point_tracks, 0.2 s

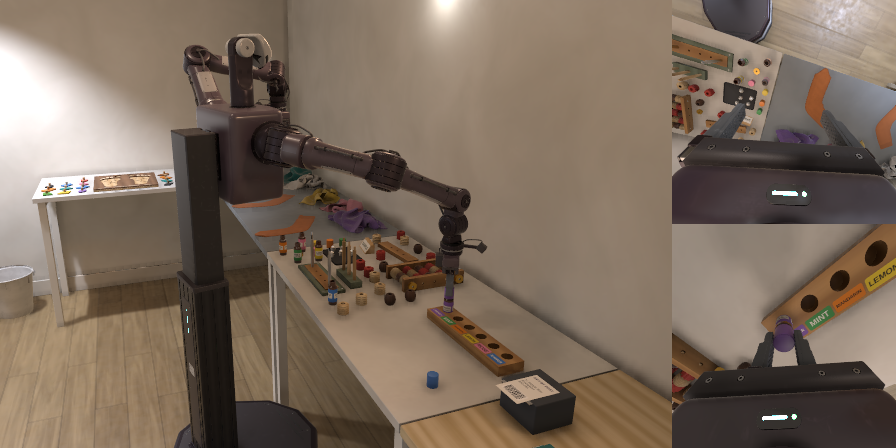R 343 199 1737, 0 95 30, -21 29 -93, 28. L -225 -325 2260, 0 96 30, -54 -25 80, 110. Base. Camera 809, 0 -95 -30
0: (450.6, 251.5, 1.701)
1: (448.6, 285.5, 1.759)
2: (448.1, 291.8, 1.715)
10: (276.9, 109.8, 2.225)
11: (270.5, 138.5, 2.312)
12: (285.6, 142.9, 2.208)
base: (0.000, 0.000, 0.000)

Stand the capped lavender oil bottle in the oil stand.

0: (450.0, 252.7, 1.704)
1: (449.2, 286.0, 1.767)
2: (446.3, 293.7, 1.713)
10: (277.5, 109.7, 2.224)
11: (271.0, 138.4, 2.311)
12: (286.2, 142.8, 2.207)
